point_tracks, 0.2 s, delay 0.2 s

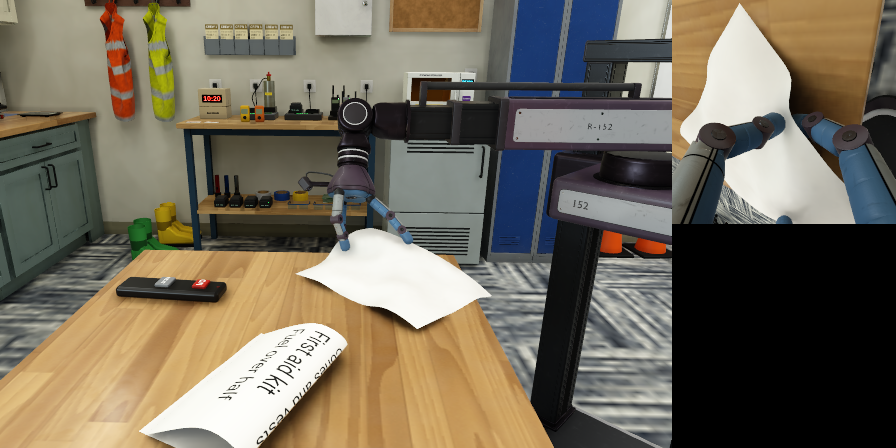R 23 38 924, -6 98 -20, 57 20 79, 69, tips 0 -8 146, 6 6 146, -96 55 128. Camera 1260, 1 -95 -31
0: (350.6, 181.6, 0.948)
1: (333.5, 239.3, 0.888)
2: (359.9, 247.2, 0.959)
3: (0.000, -0.008, 0.146)
4: (0.006, 0.006, 0.146)
5: (-0.096, 0.055, 0.128)

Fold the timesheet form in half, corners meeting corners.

0: (360.1, 181.8, 0.945)
1: (339.6, 239.7, 0.897)
2: (364.7, 247.2, 0.950)
3: (0.000, -0.004, 0.145)
4: (0.004, 0.002, 0.144)
5: (-0.096, 0.056, 0.128)
